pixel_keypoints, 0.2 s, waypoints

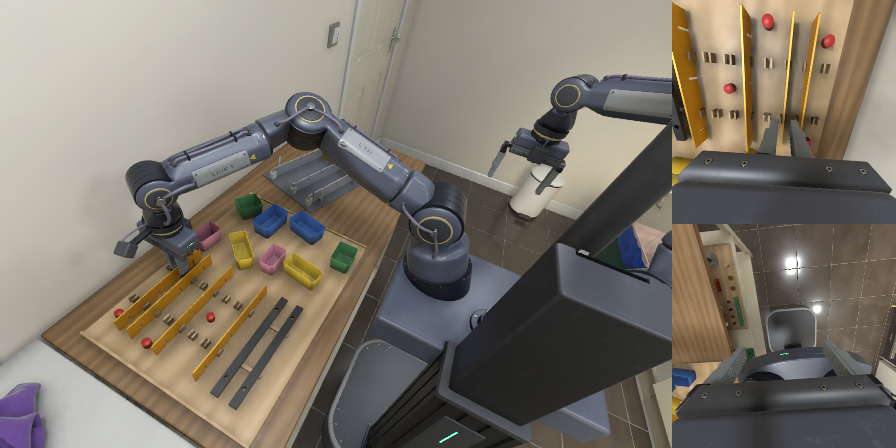R 458 -111 797, -15 70 70, 89 40 -21, 110. L -347 91 691, -15 70 70, -88 -41 22, 16. Base. Camera 695, 15 -70 -70

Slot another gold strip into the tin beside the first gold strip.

R706371501 L334519534340567530351577530 B500500499
